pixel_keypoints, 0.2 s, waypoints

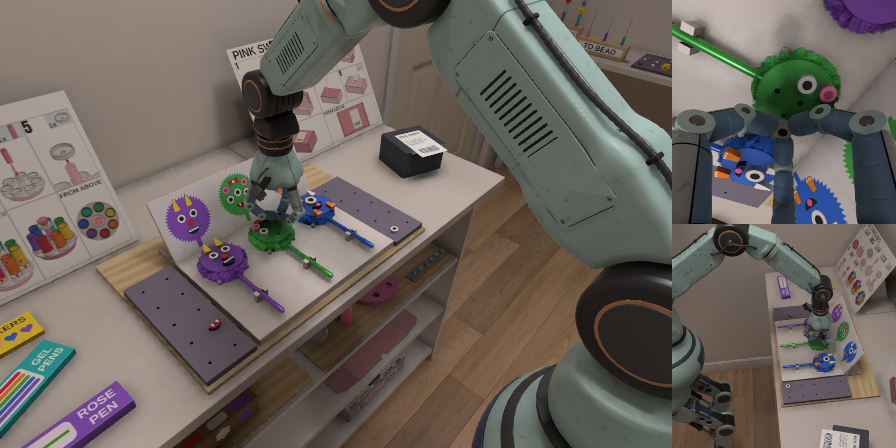R -108 -12 872, -3 79 62, -72 -45 53, 11, tips 0 -15 132, 11 6 132, -12 6 132. Base. Camera 606, 4 -78 -62

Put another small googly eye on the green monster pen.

R440417508446500511440493504t500504498i494497496m506497496 B500500500
